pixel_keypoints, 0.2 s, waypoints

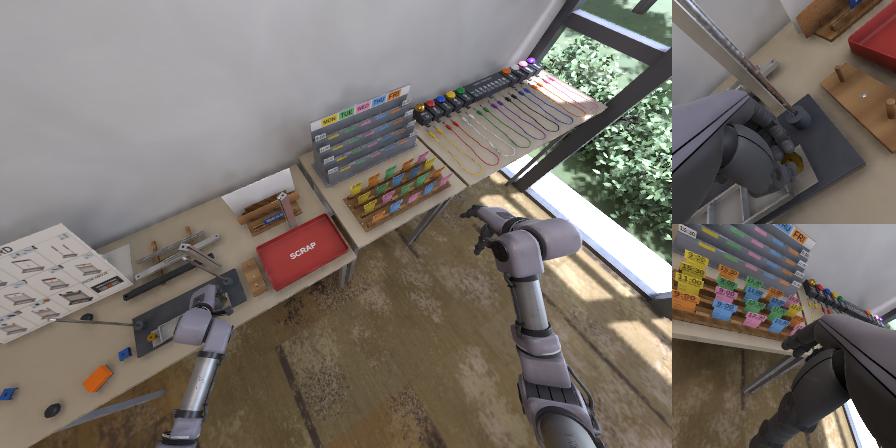R 400 25 659, 0 45 89, 0 -89 45, 96, tips 15 -12 123, 26 105 124, 5 106 125, -16 106 122, -40 102 103. L -409 270 799, 0 45 89, 47 79 -40, 10, tips 14 -37 123, 22 -61 124, 5 -62 125, -11 -40 63, -27 -37 57. Base. Head 0 63. Camera 885, 0 -45 -89

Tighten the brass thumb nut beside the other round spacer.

R660481500t500500500 L368602504387615506385607501t506465481i498518493m500519491r500500498l500500499 B500500500 E498501
